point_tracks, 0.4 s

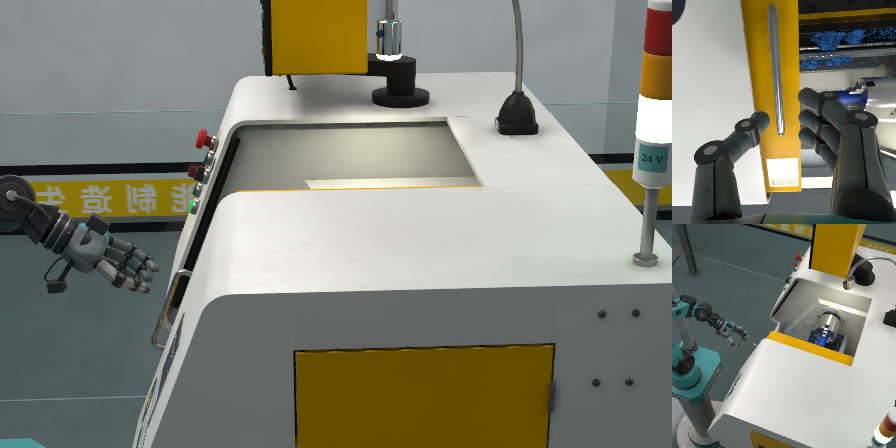R -293 85 1691, 83 51 23, -5 -34 94, 24, tips 0 -20 122, 19 18 123, 0 19 123, -19 18 123. Camera 1871, -1 -94 -35
0: (70.9, 239.2, 1.664)
1: (139.5, 285.1, 1.671)
2: (142.8, 273.8, 1.712)
3: (0.000, -0.020, 0.122)
4: (0.019, 0.018, 0.123)
5: (0.000, 0.019, 0.123)
6: (-0.019, 0.018, 0.123)

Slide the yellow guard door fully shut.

0: (72.7, 241.2, 1.663)
1: (141.2, 287.3, 1.670)
2: (144.5, 276.0, 1.711)
4: (0.019, 0.019, 0.123)
